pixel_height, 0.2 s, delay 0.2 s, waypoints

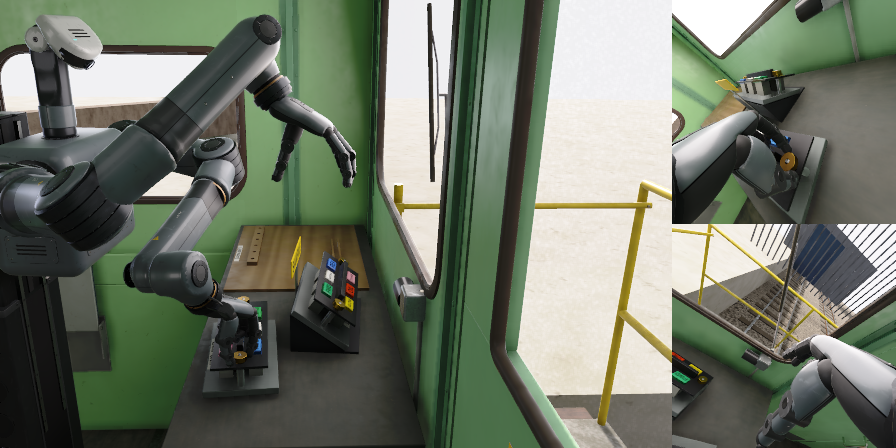R -37 226 947, 0 100 0, 100 0 -6, 96, tips 17 -13 122, 29 106 123, 6 107 125, -18 107 121. L -173 557 928, 0 100 1, -53 1 -85, 13, tips 17 -25 123, 25 -66 125, 6 -44 75, -13 -40 67. Base. Camera 639, 0 31 95, 100 -1 0

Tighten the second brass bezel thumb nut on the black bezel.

R312174413 L238352081500556500487t504461482i497536480m500500497r500500497 B500500499
